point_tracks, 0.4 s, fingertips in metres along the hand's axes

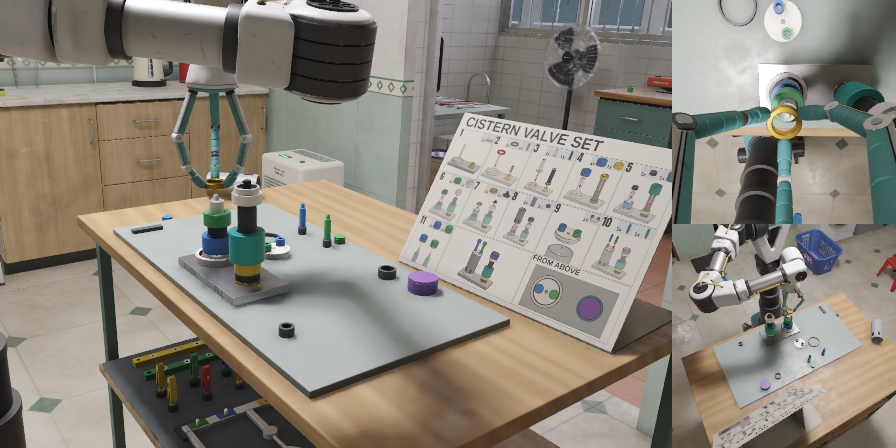R -199 -74 1078, -4 95 31, 11 31 -94, 32, tips 0 -22 199, 20 11 199, -19 12 199. Base. Camera 1240, 3 -95 -31
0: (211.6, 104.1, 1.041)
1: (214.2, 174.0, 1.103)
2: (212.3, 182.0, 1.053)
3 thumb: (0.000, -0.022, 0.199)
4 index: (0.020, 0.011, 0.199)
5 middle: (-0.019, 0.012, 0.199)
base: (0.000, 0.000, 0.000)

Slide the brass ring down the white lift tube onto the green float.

0: (213.9, 113.4, 1.043)
1: (216.3, 183.8, 1.098)
2: (215.0, 189.7, 1.062)
3 thumb: (0.000, -0.009, 0.195)
4 index: (0.002, 0.001, 0.193)
5 middle: (-0.001, 0.001, 0.193)
